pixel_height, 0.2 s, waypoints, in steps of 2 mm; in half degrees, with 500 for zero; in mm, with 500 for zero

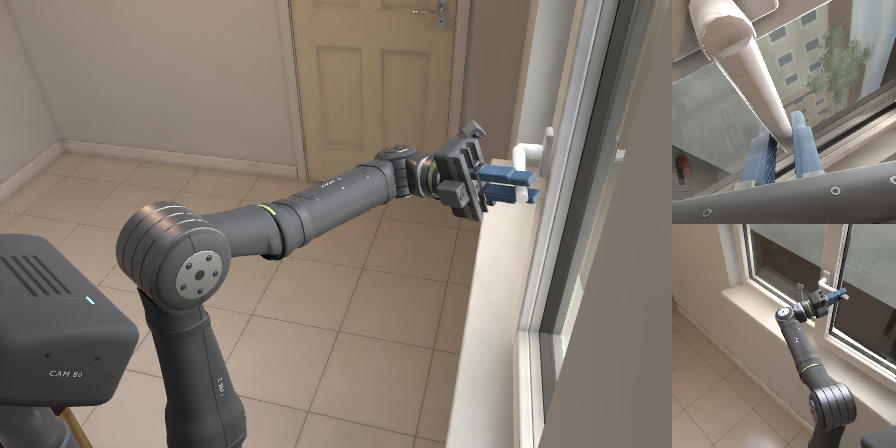R 224 434 614, 68 -29 -67, -33 -94 7, 17. Camera 1854, -4 62 79, 100 6 0

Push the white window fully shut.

R539184712500503499484
